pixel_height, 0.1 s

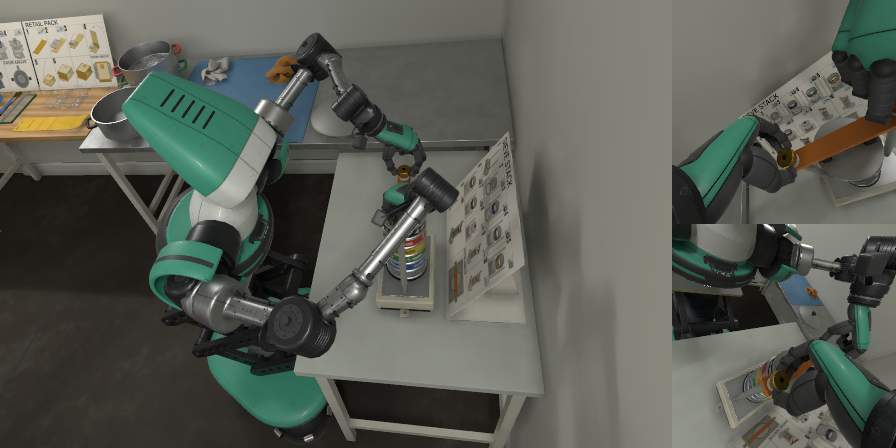R 16 787 635, 0 100 1, -45 -1 89, 23, tips 15 29 124, 24 67 125, 6 66 124, -10 40 65, -21 39 59. L 39 790 804, 0 100 -1, -100 0 5, 26, tips 14 -26 125, 24 -67 125, 6 -66 126, -10 -40 66, -21 -39 60. Base. Camera 1113, -12 76 64, 99 16 0

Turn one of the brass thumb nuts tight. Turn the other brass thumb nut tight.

R399224327499549500484t502518494i498490497m500494498r500500497l501500497 L402169324500548500483t503479494i499507498m500508497r500500497l500500497
